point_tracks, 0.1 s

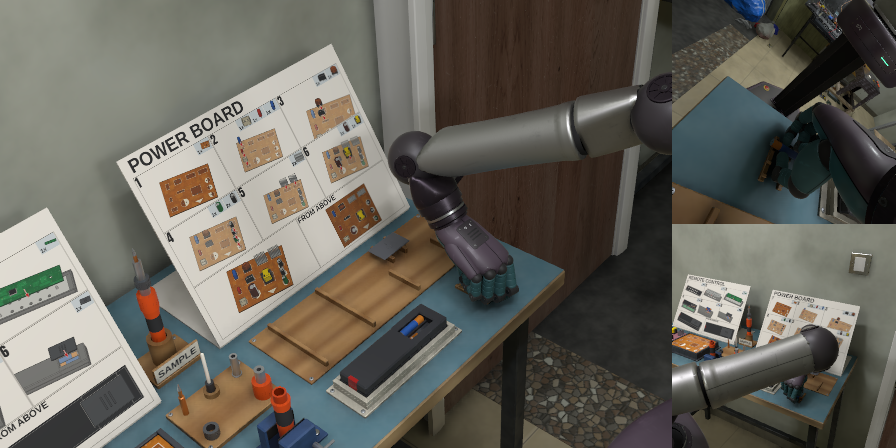R 221 107 1320, 9 79 60, 71 37 -60, 2, tips 17 33 106, 18 57 108, 7 43 74, -10 40 66, -21 39 59. Camera 903, -9 -79 -60
0: (485.6, 231.1, 1.248)
1: (478.7, 292.1, 1.326)
2: (490.9, 298.4, 1.313)
3: (0.017, 0.033, 0.106)
4: (0.018, 0.057, 0.108)
5: (0.007, 0.043, 0.074)
6: (-0.010, 0.040, 0.066)
7: (-0.021, 0.039, 0.059)

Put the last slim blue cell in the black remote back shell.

0: (485.2, 228.9, 1.245)
1: (478.9, 290.4, 1.323)
2: (489.9, 296.1, 1.311)
3: (0.017, 0.035, 0.105)
4: (0.018, 0.054, 0.107)
5: (0.007, 0.043, 0.071)
6: (-0.010, 0.040, 0.063)
7: (-0.021, 0.039, 0.056)
